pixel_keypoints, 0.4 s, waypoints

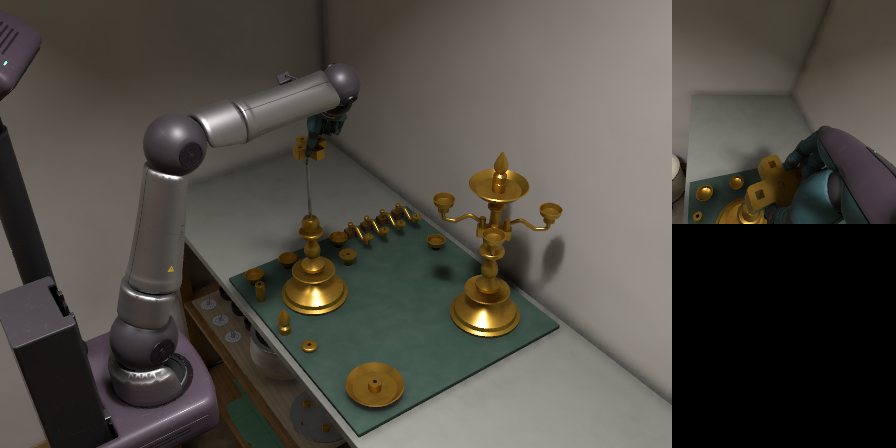R -54 -167 1616, -28 76 58, 9 -58 81, 21, tips 15 22 124, 14 70 125, 7 45 63, -10 43 56, -22 42 51. Base. Camera 1258, -3 -81 -59

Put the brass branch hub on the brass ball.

R486376550471447555474437546t502520495i503481494m500500500r500500500l500500500
